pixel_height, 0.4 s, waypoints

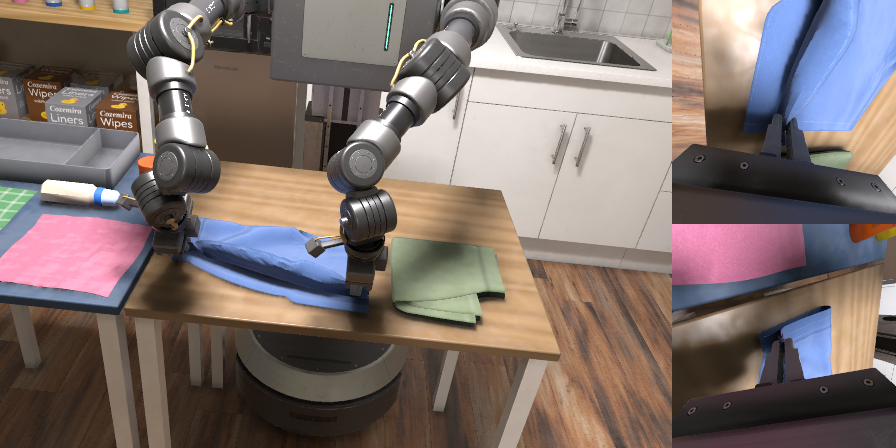R -240 685 995, 4 81 58, 5 -58 81, 5. L 99 690 902, 2 94 34, 6 -34 94, 8. Base. Camera 723, 5 53 85, 100 -9 0

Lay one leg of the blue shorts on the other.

R183239046500500500531 L355283037500500500526
